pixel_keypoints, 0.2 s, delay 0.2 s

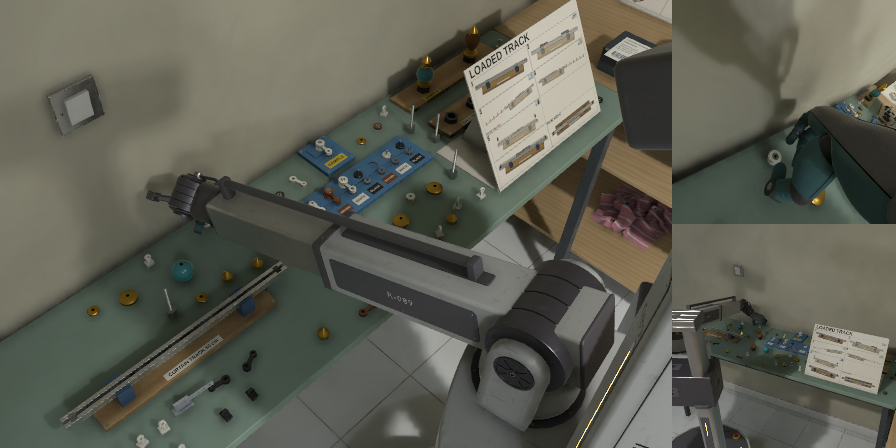R -283 -10 1602, -12 63 77, 28 -72 64, 14, tips 18 24 104, 17 71 105, 7 36 87, -8 32 78, -19 32 71. Base. Camera 1203, 0 -67 -74

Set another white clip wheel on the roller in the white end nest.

R371449513368512511375492514t500500500i500499500m499500500r500499499l500500501 B500500500
